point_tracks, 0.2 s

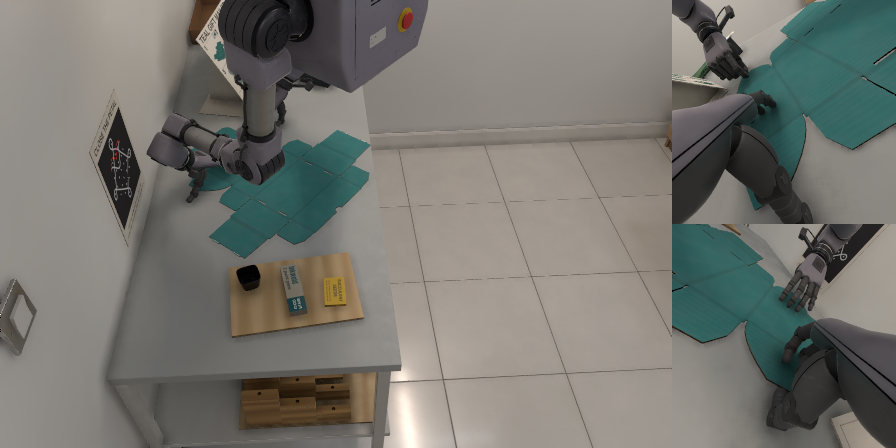R -204 -293 1825, -9 77 64, -66 43 -62, 21, tips 16 22 107, 23 71 109, 5 44 74, -11 40 66, -27 38 59. L -353 -107 1658, 1 69 73, -60 59 -54, 96, tips 16 38 106, 29 -132 104, 5 -136 104, -19 -133 102, -45 -124 83. Base. Camera 1110, -2 -69 -72
0: (270.7, 94.8, 1.749)
1: (274.5, 127.3, 1.838)
2: (265.1, 131.7, 1.813)
3: (0.016, 0.022, 0.107)
4: (0.023, 0.071, 0.109)
5: (0.005, 0.044, 0.074)
6: (-0.011, 0.040, 0.066)
7: (-0.027, 0.038, 0.059)
10: (203.7, 152.9, 1.571)
11: (196.3, 196.9, 1.627)
12: (225.6, 174.4, 1.690)
13: (0.016, 0.038, 0.106)
14: (0.029, -0.132, 0.104)
15: (0.005, -0.136, 0.104)
16: (-0.019, -0.133, 0.102)
17: (-0.045, -0.124, 0.083)
base: (0.000, 0.000, 0.000)

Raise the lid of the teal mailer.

0: (270.1, 96.4, 1.747)
1: (274.0, 129.0, 1.835)
2: (264.4, 133.4, 1.810)
3: (0.016, 0.021, 0.108)
6: (-0.011, 0.041, 0.066)
10: (205.5, 154.7, 1.578)
11: (197.3, 198.9, 1.630)
12: (226.5, 177.3, 1.695)
13: (0.014, 0.037, 0.106)
14: (0.029, -0.131, 0.105)
15: (0.005, -0.126, 0.111)
17: (-0.045, -0.125, 0.082)
